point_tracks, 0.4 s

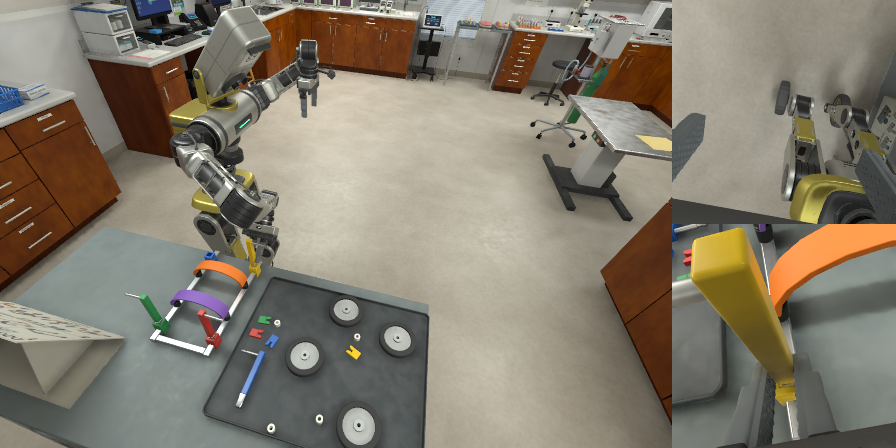R -280 118 1057, -22 97 -8, -97 -20 16, 15. L -106 -459 1232, -5 74 67, -26 64 -72, 110. Base. Camera 883, 5 -74 -67
0: (261.4, 223.4, 1.067)
1: (257.8, 258.8, 1.054)
2: (248.4, 256.5, 1.060)
10: (308.0, 75.5, 1.151)
11: (302.9, 113.8, 1.185)
12: (313.4, 101.7, 1.279)
base: (0.000, 0.000, 0.000)

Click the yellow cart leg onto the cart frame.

0: (261.4, 224.5, 1.068)
1: (256.0, 259.3, 1.059)
2: (250.6, 258.0, 1.062)
10: (308.2, 75.7, 1.150)
11: (303.1, 114.0, 1.184)
12: (313.6, 101.8, 1.278)
